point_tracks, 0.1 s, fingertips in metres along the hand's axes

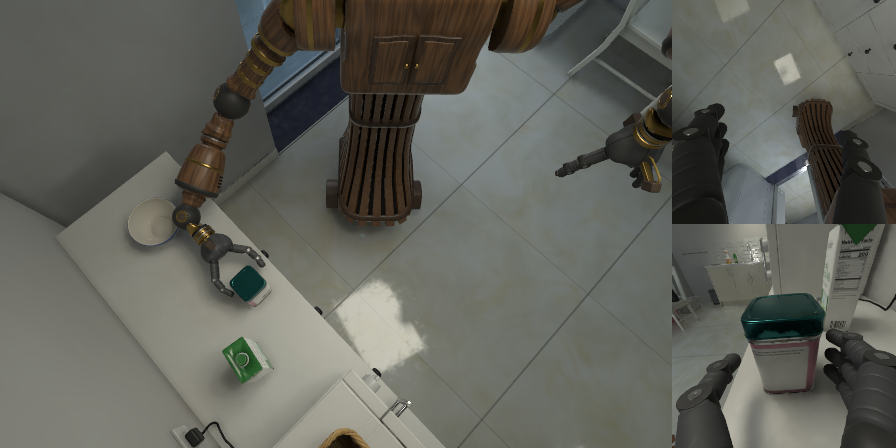R -256 149 1203, 69 72 -2, -71 67 -23, 98, tips 0 -61 145, 23 55 146, 0 55 146, -23 55 146. L 539 -106 882, 0 32 95, -100 -1 1, 126, tips 0 76 145, 23 -74 147, 0 -74 147, -23 -74 147. Camera 1249, 0 -32 -95
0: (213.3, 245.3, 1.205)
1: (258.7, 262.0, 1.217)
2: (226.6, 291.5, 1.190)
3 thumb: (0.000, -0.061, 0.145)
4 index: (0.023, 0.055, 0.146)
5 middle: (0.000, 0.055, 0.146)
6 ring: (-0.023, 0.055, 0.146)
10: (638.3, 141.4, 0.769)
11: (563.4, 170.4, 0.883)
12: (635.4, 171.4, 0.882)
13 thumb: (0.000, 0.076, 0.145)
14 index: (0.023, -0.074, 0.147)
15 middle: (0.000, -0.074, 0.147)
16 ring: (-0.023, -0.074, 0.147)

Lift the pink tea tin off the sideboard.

0: (218.6, 251.4, 1.211)
1: (261.7, 269.6, 1.220)
2: (234.6, 295.2, 1.197)
3 thumb: (0.000, -0.054, 0.145)
4 index: (0.023, 0.042, 0.146)
5 middle: (0.000, 0.042, 0.146)
6 ring: (-0.023, 0.042, 0.146)
10: (638.3, 141.1, 0.769)
11: (563.4, 170.2, 0.883)
12: (635.3, 171.2, 0.882)
